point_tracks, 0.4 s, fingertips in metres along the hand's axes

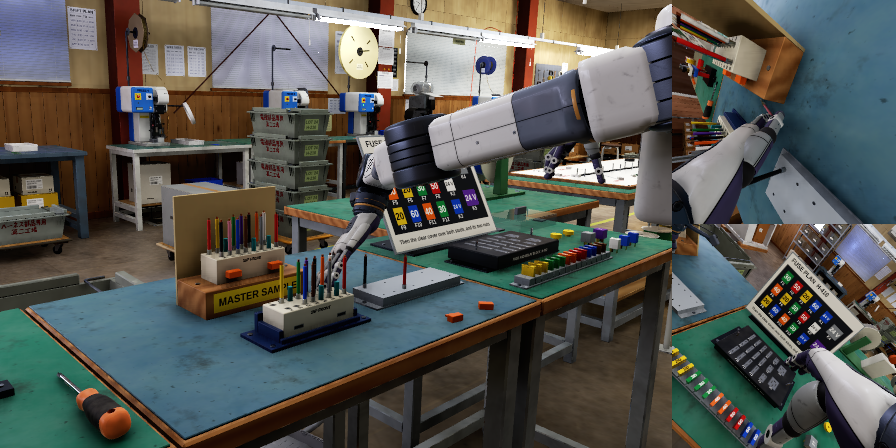R 544 -109 1386, -2 98 20, -80 -13 58, 96, tips 15 -12 123, 21 106 124, 4 106 125, -13 107 122, -28 104 102. L 54 121 1157, 36 93 -3, 88 -33 35, 29, tips 55 -104 74, 27 -143 97, 4 -153 102, -17 -145 98, -40 -123 85. Base. Camera 372, 2 -98 -20
0: (578.4, 121.9, 1.362)
1: (600.1, 177.5, 1.352)
2: (547.7, 172.9, 1.420)
3 thumb: (0.015, -0.012, 0.123)
4 index: (0.021, 0.106, 0.124)
5 middle: (0.004, 0.106, 0.125)
6 ring: (-0.013, 0.107, 0.122)
7 little: (-0.028, 0.104, 0.102)
10: (340.8, 228.0, 1.160)
11: (374.6, 282.1, 1.165)
12: (352.4, 291.5, 1.148)
13 thumb: (0.055, -0.104, 0.074)
14 index: (0.027, -0.143, 0.097)
15 middle: (0.004, -0.153, 0.102)
16 ring: (-0.017, -0.145, 0.098)
17 little: (-0.040, -0.123, 0.085)
base: (0.000, 0.000, 0.000)

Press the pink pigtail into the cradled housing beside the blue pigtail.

0: (578.2, 122.1, 1.362)
1: (599.9, 177.6, 1.353)
2: (547.5, 173.1, 1.420)
10: (345.9, 226.9, 1.169)
11: (382.8, 278.4, 1.171)
12: (361.4, 289.0, 1.155)
13 thumb: (0.056, -0.104, 0.074)
14 index: (0.029, -0.141, 0.099)
15 middle: (0.004, -0.154, 0.102)
